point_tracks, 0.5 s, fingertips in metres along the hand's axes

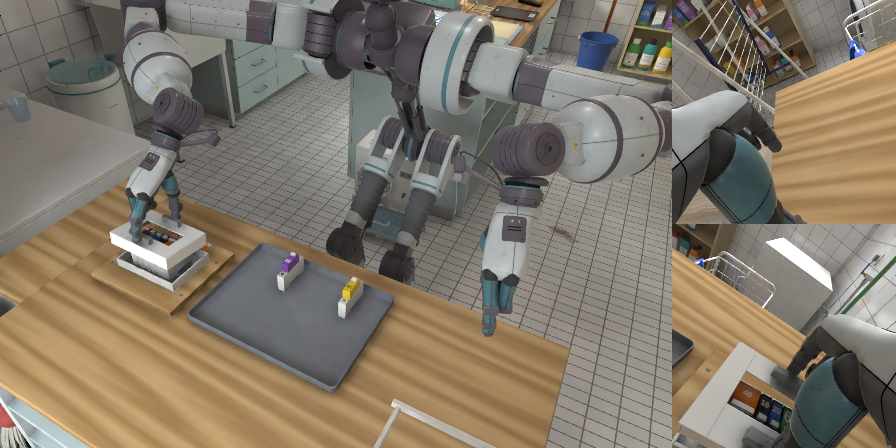R -397 1 1138, -8 85 53, -48 43 -76, 64, tips 23 0 153, 20 112 154, 9 56 79. L 251 126 854, -1 77 63, 19 -62 76, 61, tips 21 -3 153, 21 -113 155, 9 -54 93. Camera 848, 1 -78 -63
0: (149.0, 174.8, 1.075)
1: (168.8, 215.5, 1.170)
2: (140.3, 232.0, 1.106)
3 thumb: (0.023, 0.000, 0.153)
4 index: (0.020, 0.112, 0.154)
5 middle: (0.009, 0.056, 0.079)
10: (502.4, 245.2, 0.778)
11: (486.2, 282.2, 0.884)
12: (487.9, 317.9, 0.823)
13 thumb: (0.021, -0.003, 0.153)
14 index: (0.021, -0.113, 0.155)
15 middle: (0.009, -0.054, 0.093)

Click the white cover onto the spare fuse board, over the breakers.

0: (150.4, 182.6, 1.087)
1: (167.2, 224.2, 1.175)
2: (144.0, 237.6, 1.122)
3 thumb: (0.024, 0.019, 0.154)
4 index: (0.022, 0.095, 0.155)
5 middle: (0.009, 0.055, 0.080)
10: (502.0, 245.0, 0.778)
11: (485.9, 282.1, 0.884)
12: (487.5, 317.7, 0.823)
13 thumb: (0.021, -0.002, 0.153)
